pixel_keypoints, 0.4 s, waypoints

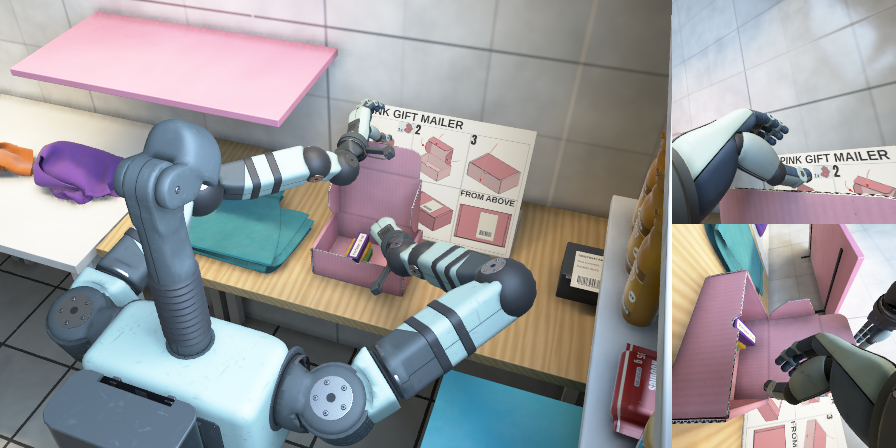R 117 41 1470, 29 24 93, -55 -75 37, 24, tips 13 21 104, 17 58 105, 4 58 105, -11 58 102. L 103 -221 1478, 62 -9 78, 27 96 -11, 56, tips 13 -5 105, 18 -73 105, 4 -74 105, -10 -74 102. Base. Camera 1920, -3 -76 -65

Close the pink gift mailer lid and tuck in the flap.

R542520501565531502551513501t501500500i500499499m500500500r500500500 L515347498553376499542322498t500500500i500500500m500500500r500500500 B500500500
